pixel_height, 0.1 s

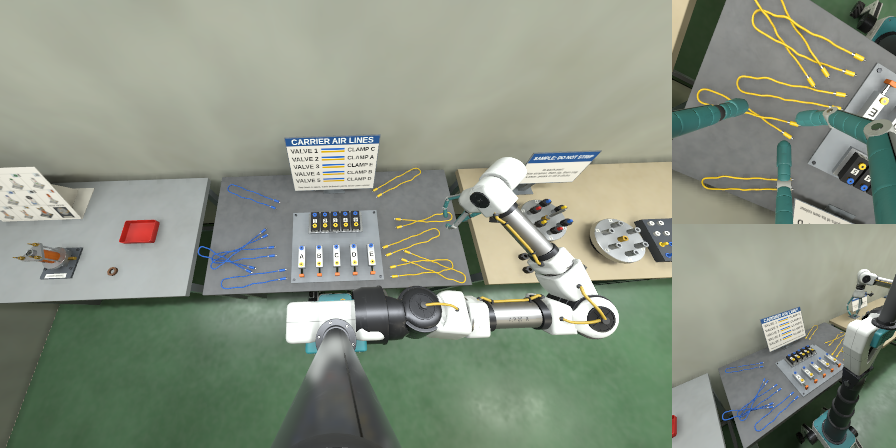R 422 792 322, 0 100 0, -100 0 -2, 45, tips 0 -47 199, 17 10 200, -17 10 200. Base. Head -2 69. Camera 1137, -1 93 36, 100 1 0

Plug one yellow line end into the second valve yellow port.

R448219341500509500501t500500500i500500500m500500500 B500500500
